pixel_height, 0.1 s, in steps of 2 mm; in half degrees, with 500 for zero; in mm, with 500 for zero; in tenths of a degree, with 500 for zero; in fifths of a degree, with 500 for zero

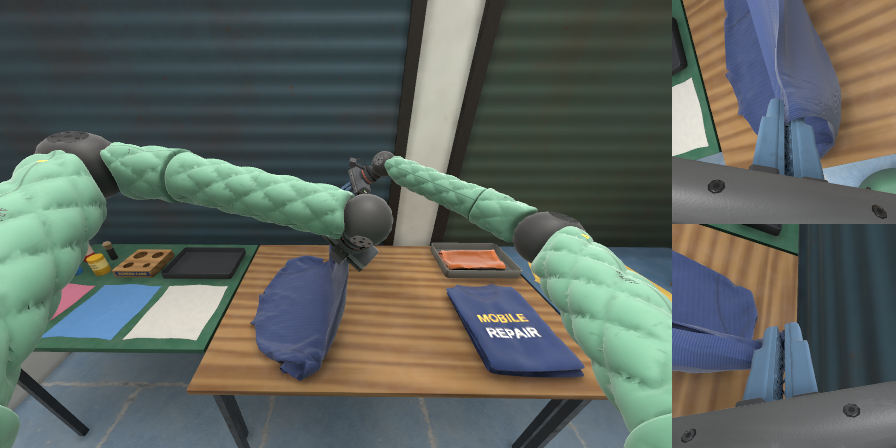R 17 361 888, -74 64 23, -18 -52 84, 4. L 9 357 471, -20 80 57, 72 51 -47, 2. Base. Head 0 29. Camera 1532, 0 49 87, 100 0 0

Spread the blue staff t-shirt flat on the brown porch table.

R339193585500500500496 L338256587500500500498
